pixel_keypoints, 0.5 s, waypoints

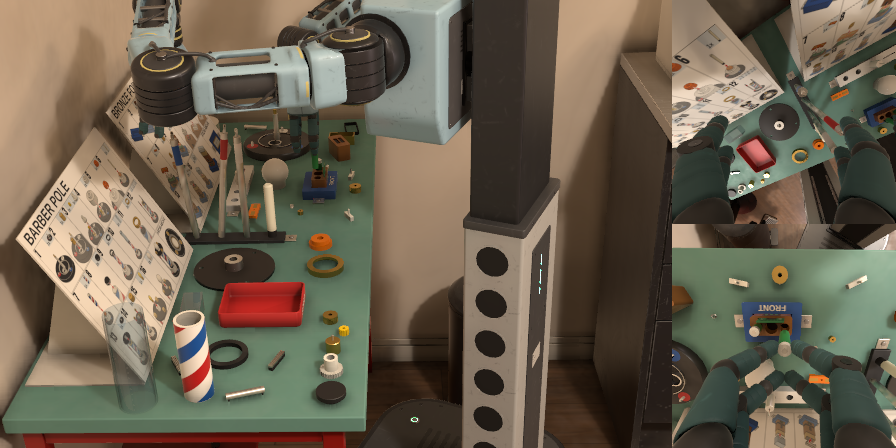R -63 -163 2017, 4 88 47, -3 47 -88, 10, tips 19 -12 131, 19 14 131, -19 8 129, -19 -7 129. L -288 -194 1733, 5 88 47, 54 -42 73, 112, tips 19 66 131, 19 -66 131, -19 -66 131, -19 66 131. Base. Camera 906, -5 -88 -47

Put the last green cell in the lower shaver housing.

R467312503471389501470395505t500503499i500494498m500499500r500500500 L332243500i500500500r500501500 B500500500
